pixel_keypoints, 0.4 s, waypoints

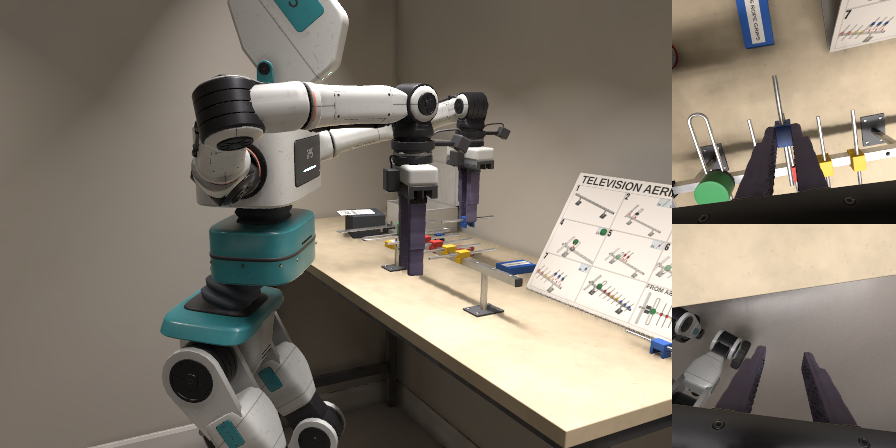R 124 65 996, 1 98 21, 13 21 -97, 46. L 314 -19 1441, 2 98 22, 36 19 -91, 19. Base. Camera 452, -1 -98 -21

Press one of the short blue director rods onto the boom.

R574450500568549500578565500 L639426399640510406635507395 B500500500
